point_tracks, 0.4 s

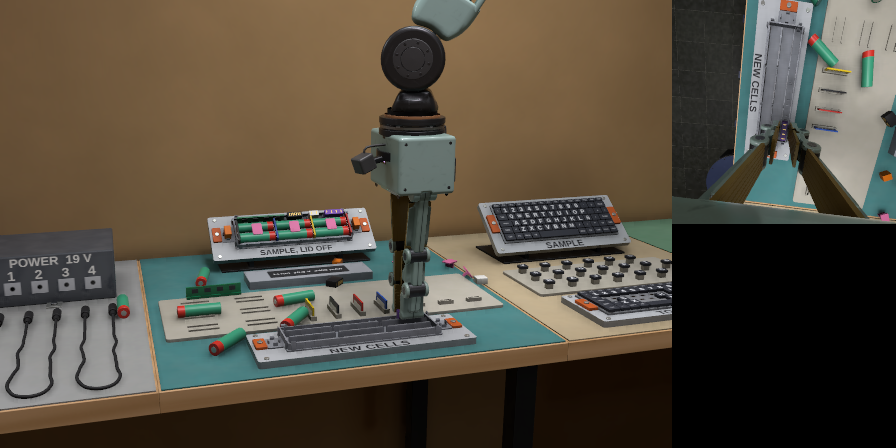R 103 107 1129, 0 97 24, -28 -23 93, 19. Base. Camera 421, 0 -97 -24
0: (408.8, 216.4, 1.101)
1: (411.8, 302.2, 1.111)
2: (401.9, 293.6, 1.147)
base: (0.000, 0.000, 0.000)

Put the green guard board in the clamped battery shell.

0: (368.3, 194.1, 1.119)
1: (371.5, 278.7, 1.130)
2: (363.2, 271.0, 1.165)
